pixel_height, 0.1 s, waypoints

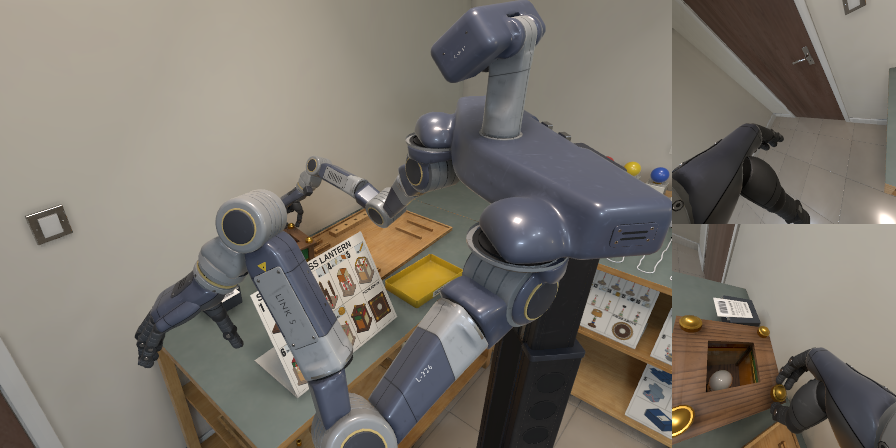R -192 752 1333, 1 100 1, -100 1 7, 25, tips 15 26 124, 24 66 125, 6 66 124, -10 42 57, -22 41 52. L -225 458 467, 0 100 0, 100 0 6, 96, tips 15 12 123, 21 -106 124, 4 -106 125, -13 -107 122, -28 -104 102. Base. Camera 963, -2 49 87, 100 4 0

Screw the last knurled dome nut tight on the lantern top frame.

R290223211499486500500t500501501i500499500m500500501r500499506l501499504 L195343504500500500500 B500500500
